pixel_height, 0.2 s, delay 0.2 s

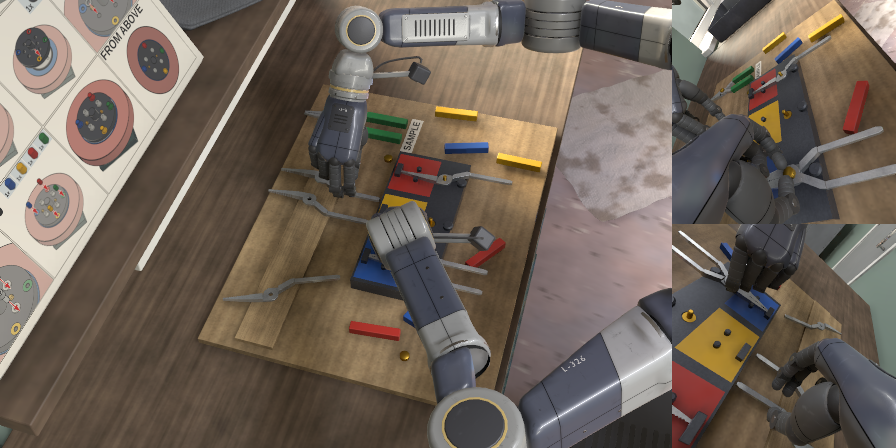R -29 1041 947, 0 100 0, -31 0 -95, 18, tips 15 30 124, 24 63 125, 7 63 125, -10 40 66, -21 39 59. L 58 1051 790, 0 100 0, -6 0 -100, 2, tips 18 -34 106, 18 -57 108, 6 -45 65, -10 -42 58, -22 -41 52. Base. Camera 1094, -4 77 64, 100 5 0

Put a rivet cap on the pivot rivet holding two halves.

R348180054500500500501t500499501i500500500m500500500r500500499l499500500 L410267032500500500498t501482489i504517488m500500500r500500500l500499499 B500500500
